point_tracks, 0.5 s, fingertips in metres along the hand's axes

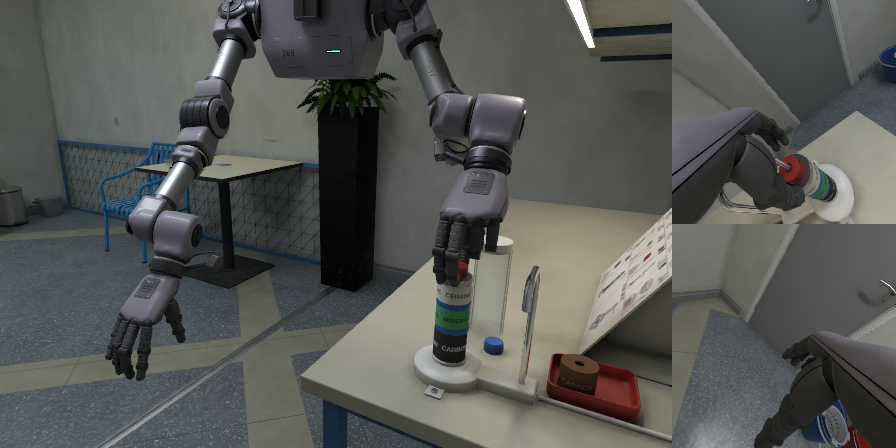R -315 231 783, 0 96 28, -33 26 -91, 96, tips 15 -12 123, 26 105 124, 5 106 125, -16 106 122, -40 102 103. L 170 60 619, 0 96 28, 52 -24 82, 60, tips 15 -9 124, 24 -84 126, 5 -84 125, -11 -40 66, -27 -38 59. Base. Camera 1226, 0 -96 -28
0: (150.8, 290.9, 0.750)
1: (179.7, 336.4, 0.835)
2: (134.3, 370.9, 0.730)
3 thumb: (0.015, -0.012, 0.123)
4 index: (0.026, 0.105, 0.124)
5 middle: (0.005, 0.106, 0.125)
6 ring: (-0.016, 0.106, 0.122)
7 little: (-0.040, 0.102, 0.103)
10: (462.1, 181.6, 0.586)
11: (463.3, 256.9, 0.652)
12: (446.3, 274.9, 0.586)
13 thumb: (0.015, -0.009, 0.124)
14 index: (0.024, -0.084, 0.126)
15 middle: (0.005, -0.084, 0.125)
16 ring: (-0.011, -0.040, 0.066)
17 little: (-0.027, -0.038, 0.059)
base: (0.000, 0.000, 0.000)

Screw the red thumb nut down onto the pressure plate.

10: (461.3, 181.9, 0.594)
11: (452.0, 256.7, 0.658)
12: (457.4, 273.3, 0.597)
13 thumb: (0.015, -0.019, 0.125)
14 index: (0.023, -0.077, 0.126)
15 middle: (0.005, -0.078, 0.125)
